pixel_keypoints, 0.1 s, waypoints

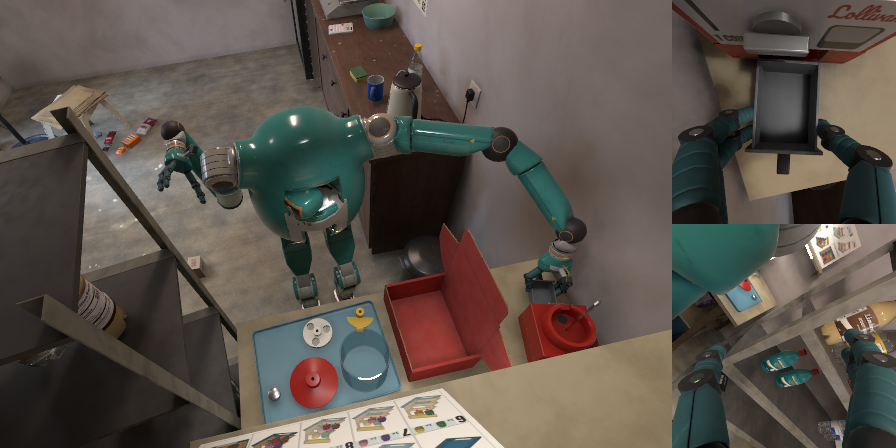R -459 -95 1132, 31 87 -38, -44 -22 -87, 126, tips 0 -75 146, 12 74 147, -12 74 147. L 638 199 1156, 3 77 63, -100 -3 8, 62, tips 0 41 145, 12 -37 147, -12 -38 147. Base. Camera 1132, -6 -59 -81

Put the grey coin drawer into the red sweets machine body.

R342404500366462500328440500t500500500i500500500m500500500 L720555493695597492717598493t500471493i500524495m500524495 B500500500
